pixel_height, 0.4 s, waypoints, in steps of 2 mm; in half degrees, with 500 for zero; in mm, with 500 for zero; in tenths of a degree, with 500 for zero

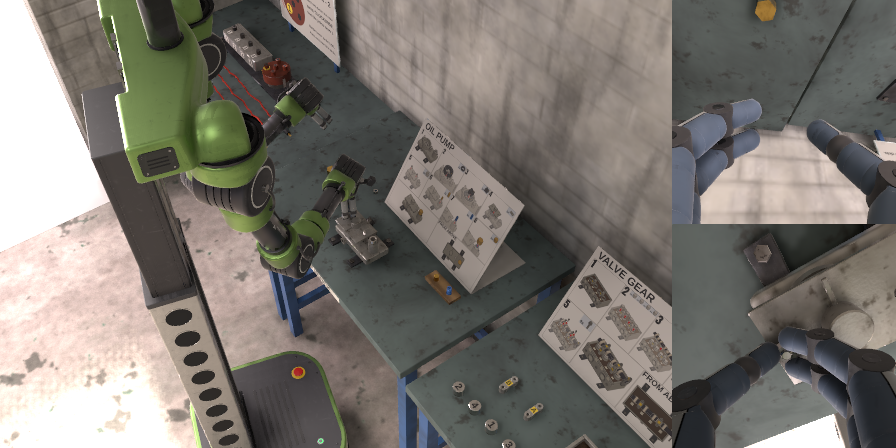R -88 1590 1461, -1 100 -2, 17 -2 -99, 1, tips 0 -11 145, 12 5 145, -12 8 146. L -162 1435 1702, 28 88 38, -69 -8 72, 32, tips 0 25 145, 12 -24 147, -12 -24 147. Base. Camera 2517, -6 75 66, 100 8 0

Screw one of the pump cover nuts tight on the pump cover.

R347211464502543499499t500509497i500497499m500496498 L317117541500500500501t500500500i500501500m500500500 B500500500
